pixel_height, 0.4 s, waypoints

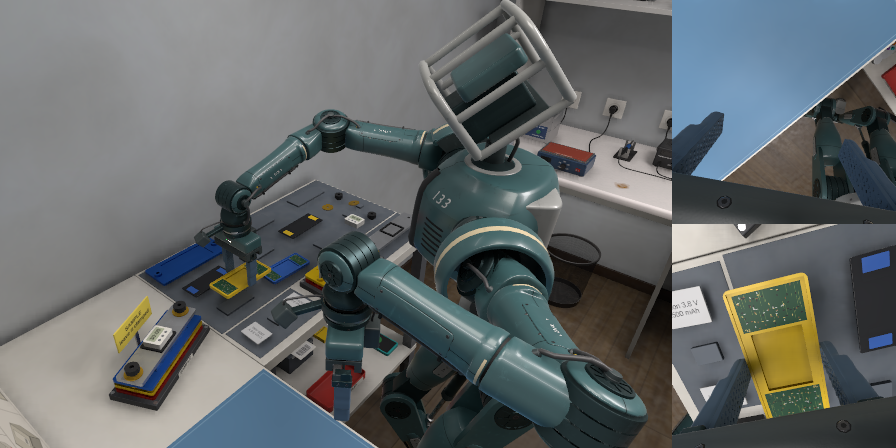R -215 763 977, -1 100 0, -77 -1 63, 67. L 22 590 515, 0 100 0, 8 0 100, 110. Base. Camera 849, 1 54 84, 100 -2 0

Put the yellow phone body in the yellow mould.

R296250109500500499494 L344376260
